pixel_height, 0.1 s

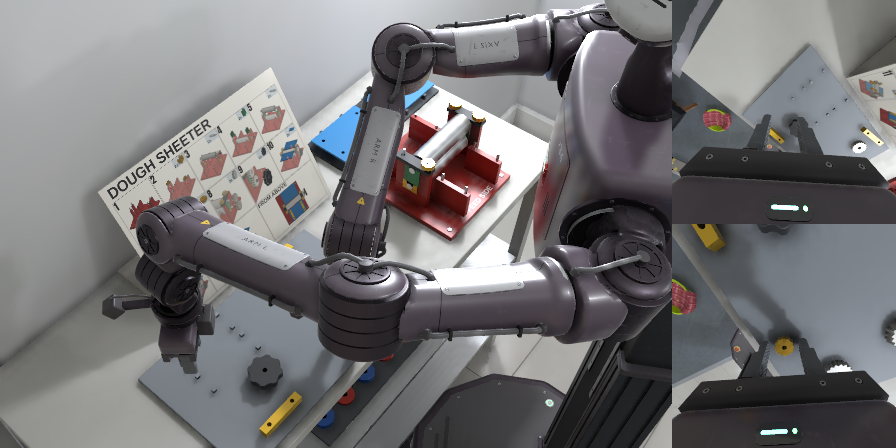R 16 1179 702, 0 100 0, -46 0 89, 42. L -222 1021 579, 0 100 0, -2 0 100, 36. Base. Camera 1206, 0 77 63, 100 0 0

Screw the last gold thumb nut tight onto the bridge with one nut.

R345336027500500500460 L191352185 B500500500
